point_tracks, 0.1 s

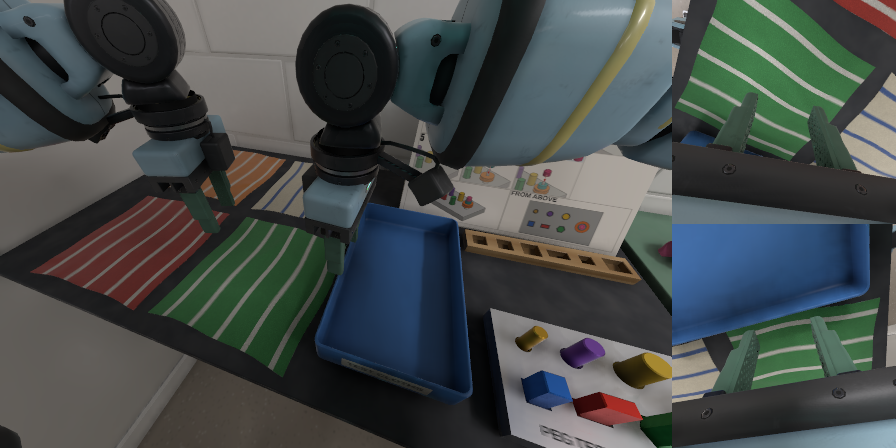R 10 33 317, 0 73 68, -35 63 -69, 51. L -177 -19 348, 0 73 69, 3 -68 73, 50. Base. Head 6 43. Camera 362, 0 -73 -68
0: (345.5, 169.1, 0.236)
1: (350.5, 230.3, 0.341)
2: (333.2, 267.1, 0.293)
10: (180.9, 129.9, 0.266)
11: (226.2, 196.1, 0.373)
12: (207.4, 226.3, 0.322)
base: (0.000, 0.000, 0.000)
head: (0.098, 0.752)

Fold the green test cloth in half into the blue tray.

0: (324.3, 171.1, 0.239)
1: (335.9, 231.1, 0.345)
2: (316.1, 267.4, 0.297)
10: (171.2, 136.9, 0.277)
11: (220.9, 199.4, 0.384)
12: (195.1, 228.5, 0.334)
